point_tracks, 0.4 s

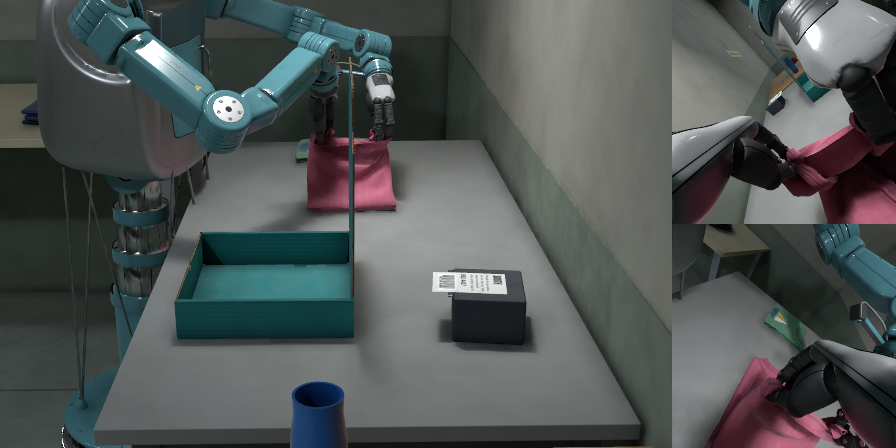R -31 -189 2043, -1 96 29, 20 -28 94, 2, tips 16 40 123, 22 57 125, 4 57 125. L 97 -190 2039, 5 99 16, -20 -15 97, 0, tips 19 -43 123, 22 -58 127, 3 -49 123. Base. Camera 681, -1 -94 -35
0: (320.9, 80.7, 2.009)
1: (319.6, 137.0, 2.033)
2: (321.7, 135.0, 2.053)
3: (0.016, 0.040, 0.123)
4: (0.022, 0.057, 0.125)
5: (0.004, 0.057, 0.125)
10: (377.3, 79.5, 2.020)
11: (378.7, 135.1, 2.049)
12: (380.9, 135.6, 2.030)
13: (0.019, -0.043, 0.123)
14: (0.022, -0.058, 0.127)
15: (0.003, -0.049, 0.123)
base: (0.000, 0.000, 0.000)

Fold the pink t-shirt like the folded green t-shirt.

0: (321.1, 85.5, 2.059)
1: (319.6, 140.6, 2.075)
2: (321.4, 139.4, 2.095)
3: (0.020, 0.073, 0.105)
4: (0.019, 0.033, 0.113)
5: (0.005, 0.045, 0.119)
10: (376.3, 84.8, 2.074)
11: (378.2, 139.5, 2.092)
12: (380.1, 139.3, 2.072)
13: (0.021, -0.075, 0.105)
14: (0.019, -0.029, 0.112)
15: (0.004, -0.041, 0.118)
